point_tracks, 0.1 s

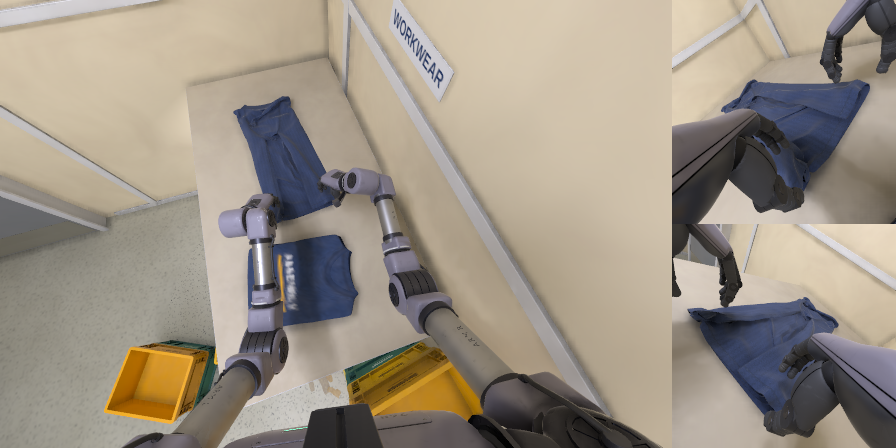R -24 -107 829, -8 39 92, -67 -71 24, 56, tips 15 11 124, 24 82 125, 5 82 125, -14 82 122, -36 83 110. L -221 -36 800, 8 33 94, -5 94 -33, 56, tips 15 -11 124, 24 -82 125, 5 -82 125, -14 -82 122, -36 -83 110. Base. Camera 802, 0 -36 -93
0: (330.4, 175.0, 0.719)
1: (335.3, 201.0, 0.820)
2: (321.8, 187.2, 0.838)
3: (0.015, 0.011, 0.124)
4: (0.024, 0.082, 0.125)
5: (0.005, 0.082, 0.125)
6: (-0.014, 0.082, 0.122)
7: (-0.036, 0.083, 0.110)
10: (259.8, 198.3, 0.688)
11: (271.5, 223.0, 0.788)
12: (274.6, 203.2, 0.813)
13: (0.015, -0.011, 0.124)
14: (0.024, -0.082, 0.125)
15: (0.005, -0.082, 0.125)
16: (-0.014, -0.082, 0.122)
17: (-0.036, -0.083, 0.110)
base: (0.000, 0.000, 0.000)

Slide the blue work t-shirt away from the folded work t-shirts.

0: (329.6, 176.9, 0.735)
1: (334.6, 201.8, 0.836)
2: (321.7, 188.5, 0.854)
3: (0.015, 0.012, 0.124)
7: (-0.036, 0.082, 0.110)
10: (261.5, 199.8, 0.704)
11: (272.6, 223.2, 0.805)
12: (275.4, 205.0, 0.828)
13: (0.016, -0.016, 0.124)
14: (0.024, -0.080, 0.125)
